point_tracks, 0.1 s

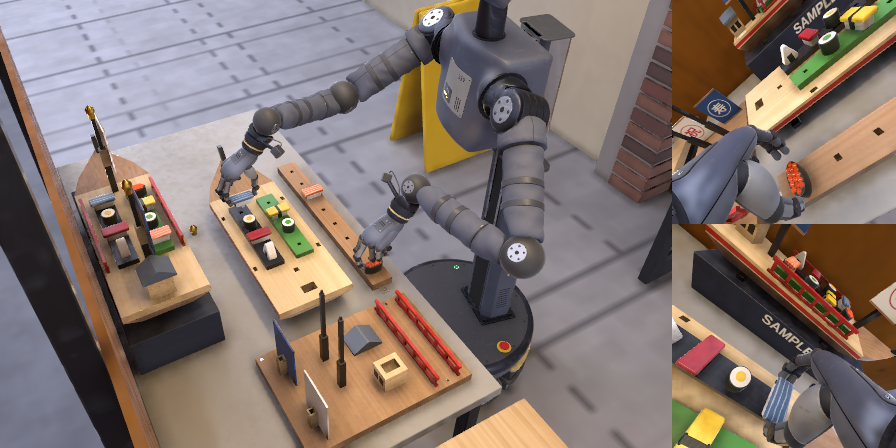R -256 -75 1705, 3 74 67, -87 34 -34, 57, tips 15 9 124, 24 81 125, 7 81 125, -10 43 56, -22 42 51. L 97 85 1629, 2 74 67, 87 -34 35, 58, tips 15 -10 125, 24 -84 126, 6 -84 125, -10 -40 66, -21 -39 59. Base. Camera 1205, -1 -74 -67
0: (234.2, 159.3, 1.624)
1: (253.2, 190.5, 1.718)
2: (226.8, 199.8, 1.692)
3: (0.015, 0.009, 0.124)
4: (0.024, 0.081, 0.125)
5: (0.007, 0.081, 0.125)
6: (-0.010, 0.043, 0.056)
7: (-0.022, 0.042, 0.051)
10: (373.9, 221.5, 1.548)
11: (385.6, 250.7, 1.643)
12: (359.7, 261.5, 1.615)
13: (0.015, -0.010, 0.125)
14: (0.024, -0.084, 0.126)
15: (0.006, -0.084, 0.125)
16: (-0.010, -0.040, 0.066)
17: (-0.021, -0.039, 0.059)
base: (0.000, 0.000, 0.000)

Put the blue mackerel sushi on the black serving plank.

0: (232.1, 162.9, 1.630)
1: (248.3, 194.9, 1.721)
2: (226.8, 202.2, 1.699)
3: (0.016, 0.027, 0.123)
4: (0.023, 0.073, 0.124)
5: (0.006, 0.071, 0.123)
6: (-0.010, 0.043, 0.055)
7: (-0.021, 0.041, 0.051)
10: (374.0, 221.2, 1.548)
11: (385.7, 250.4, 1.643)
12: (359.8, 261.2, 1.615)
16: (-0.010, -0.040, 0.065)
17: (-0.021, -0.039, 0.060)
